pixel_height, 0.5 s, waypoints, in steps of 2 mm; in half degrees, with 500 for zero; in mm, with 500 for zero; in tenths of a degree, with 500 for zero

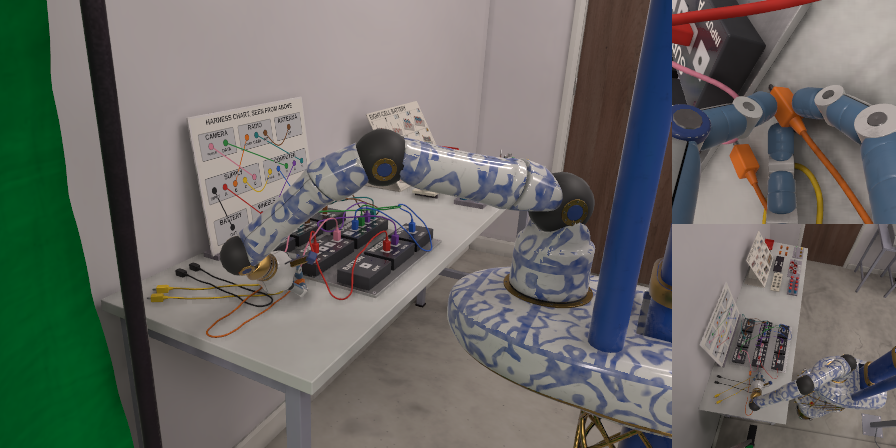R -88 557 1139, 36 57 74, -26 82 -51, 14, tips 0 -14 146, 14 6 147, -14 6 147. Base. Camera 1375, 0 34 94, 100 0 0

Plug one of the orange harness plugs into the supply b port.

R295278412500500500486t500509496i486494494m514494493 B500500500
